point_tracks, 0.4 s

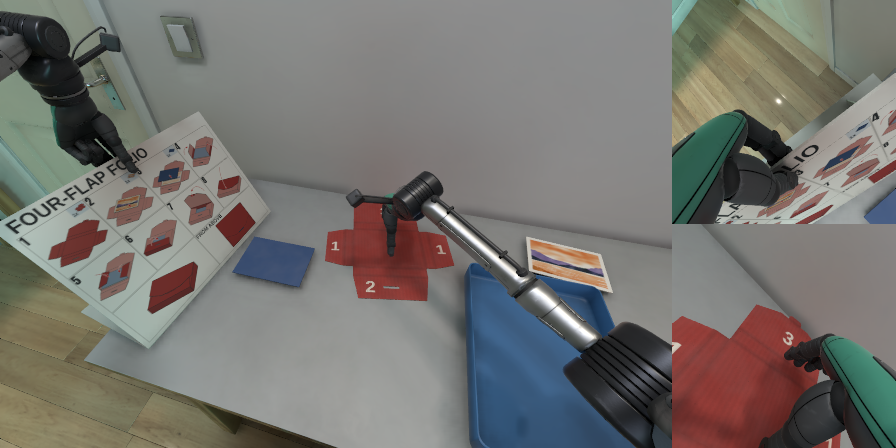R 124 18 697, 1 71 70, 5 -70 71, 96, tips 15 -12 123, 21 106 124, 4 106 125, -13 107 122, -28 104 102. L -395 -108 567, 46 76 46, 76 -8 -64, 0, tips 15 -41 125, 23 -54 125, 7 -53 125, -10 -43 56, -22 -41 51. Base. Head 4 38. Camera 1318, -1 -72 -70
0: (394.9, 190.2, 0.613)
1: (390.1, 249.7, 0.656)
2: (386.0, 214.0, 0.738)
3: (0.015, -0.012, 0.123)
4: (0.021, 0.106, 0.124)
5: (0.004, 0.106, 0.125)
6: (-0.013, 0.107, 0.122)
7: (-0.028, 0.104, 0.102)
10: (73.3, 107.3, 0.512)
11: (129.5, 165.1, 0.561)
12: (126.2, 167.2, 0.574)
13: (0.015, -0.041, 0.125)
14: (0.023, -0.054, 0.125)
15: (0.007, -0.053, 0.125)
16: (-0.010, -0.043, 0.056)
17: (-0.022, -0.041, 0.051)
base: (0.000, 0.000, 0.000)
head: (0.070, 0.663)

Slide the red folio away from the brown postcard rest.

0: (394.5, 193.3, 0.620)
1: (389.8, 252.0, 0.662)
2: (385.8, 216.5, 0.745)
10: (72.7, 107.5, 0.512)
11: (129.0, 165.4, 0.560)
12: (125.7, 167.5, 0.573)
13: (0.016, -0.059, 0.117)
14: (0.022, -0.046, 0.122)
15: (0.005, -0.043, 0.120)
16: (-0.011, -0.042, 0.056)
17: (-0.021, -0.041, 0.051)
